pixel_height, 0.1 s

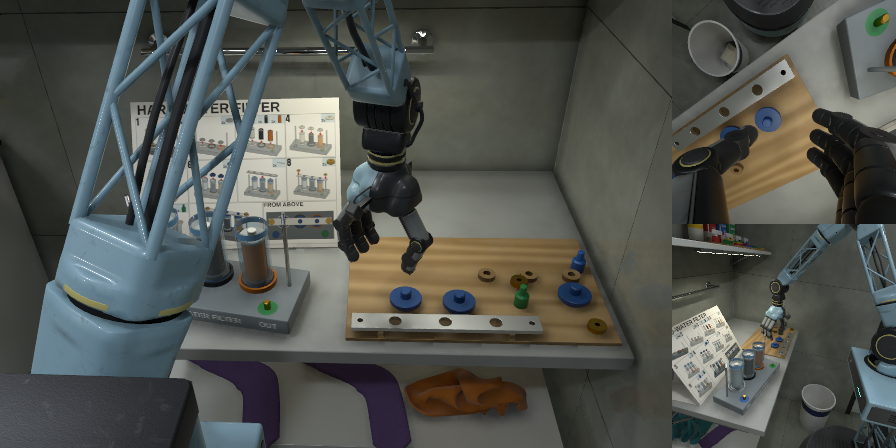R 66 658 842, 1 100 1, -78 0 62, 70, tips 0 -47 176, 30 45 178, 0 46 178, -30 45 178. Base. Camera 780, -2 58 82, 100 3 0

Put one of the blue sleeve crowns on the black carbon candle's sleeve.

R402268087499493500499t500500500i500500500r500499500 B500500500
